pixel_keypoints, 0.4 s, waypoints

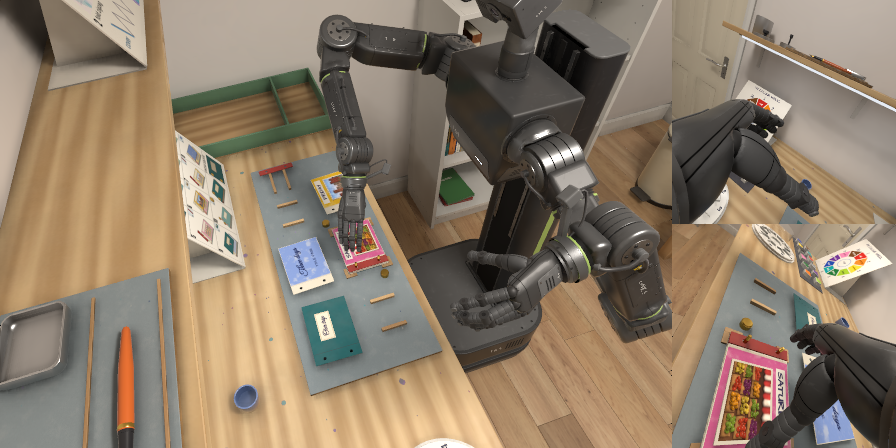R 58 17 1126, 8 67 74, -13 74 -66, 81, tips 13 -24 95, 18 102 97, 3 102 97, -11 102 95, -24 98 78. L 181 79 618, -82 5 57, 40 -67 63, 81, tips 13 10 103, 18 -89 104, 3 -90 105, -11 -90 102, -24 -88 86. Base. Camera 946, -7 -64 -76

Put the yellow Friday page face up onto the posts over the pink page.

R512433535523465528505504539t500502502i500499500m500500500r500500500l500501499 L724587500636545500621627500t500500500r500500500 B500500500
